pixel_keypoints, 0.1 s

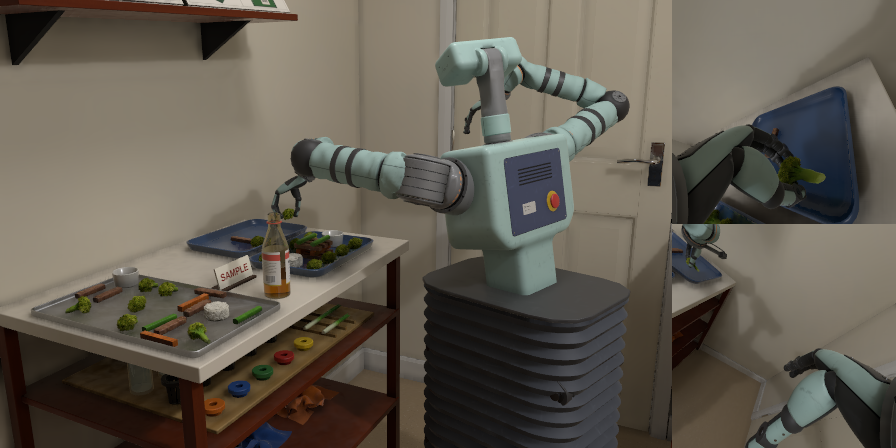R 428 -274 1971, 2 97 25, -67 -17 72, 81, tips 13 -10 103, 18 89 104, 3 90 105. L -139 -29 1899, 3 97 25, 98 -8 21, 29, tips 11 -17 105, 20 -59 105, 6 -58 105. Base. Camera 508, -2 -97 -25

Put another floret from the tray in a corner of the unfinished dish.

R643300500656363500628359500 L449423500456484499445486501t500496500i500503499m500501500 B500500500
